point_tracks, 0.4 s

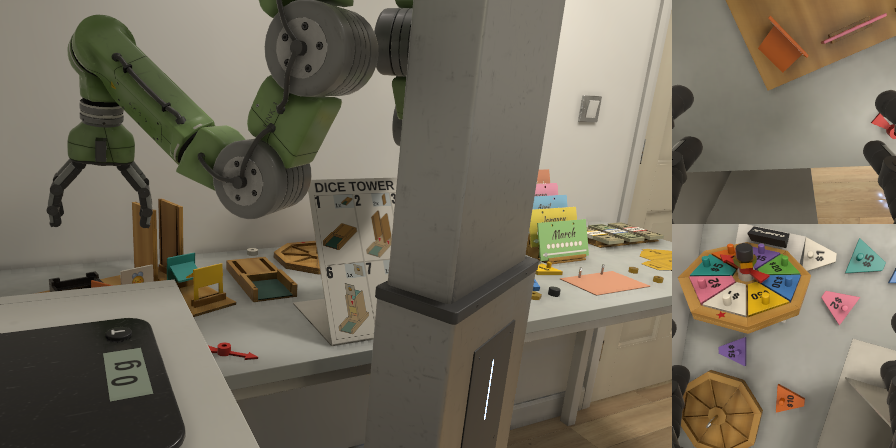R 285 -190 1317, 7 83 55, 64 39 -67, 126, tips 18 -74 147, 18 74 147, -18 74 147, -18 -74 147. L -368 -15 874, -16 91 39, 93 2 36, 111, tips 18 64 147, 18 -63 147, -18 -63 147, -18 63 147. Base. Camera 460, 6 -96 -26
0: (457.5, 94.1, 1.251)
1: (431.8, 134.1, 1.366)
2: (480.1, 151.9, 1.269)
3: (0.018, -0.074, 0.147)
4: (0.018, 0.074, 0.147)
5: (-0.018, 0.074, 0.147)
6: (-0.018, -0.074, 0.147)
10: (101.0, 139.7, 0.828)
11: (144.9, 214.2, 0.898)
12: (54.6, 212.4, 0.851)
13: (0.018, 0.064, 0.147)
14: (0.018, -0.063, 0.147)
15: (-0.018, -0.063, 0.147)
16: (-0.018, 0.063, 0.147)
base: (0.000, 0.000, 0.000)

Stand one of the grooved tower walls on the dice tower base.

0: (457.2, 94.0, 1.251)
1: (431.6, 134.0, 1.366)
2: (479.8, 151.8, 1.268)
10: (115.8, 132.2, 0.852)
11: (134.1, 214.1, 0.889)
12: (83.5, 188.7, 0.917)
13: (0.018, 0.053, 0.147)
14: (0.018, -0.046, 0.147)
15: (-0.018, -0.046, 0.147)
16: (-0.018, 0.046, 0.147)
